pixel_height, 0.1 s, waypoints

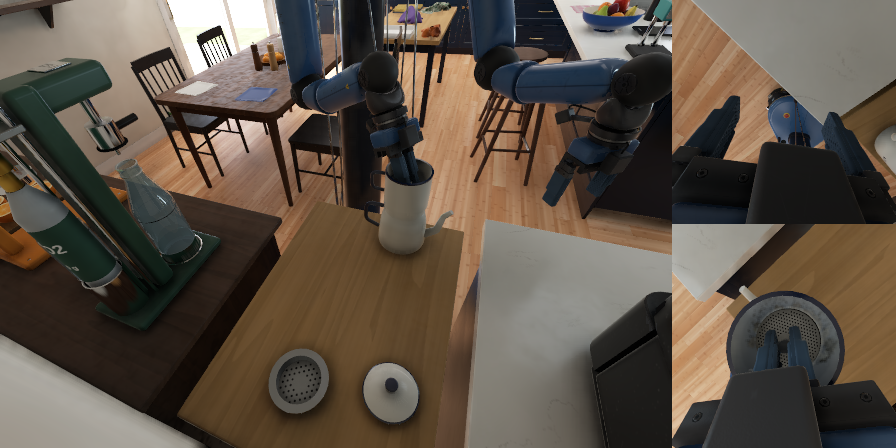R 129 402 524, 28 88 -39, -80 -1 -60, 13. L 462 425 486, 0 100 0, -97 0 -22, 94. Base. Camera 582, -5 70 71, 100 7 0

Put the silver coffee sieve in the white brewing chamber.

R408181181500501500512 L573192157 B500500500
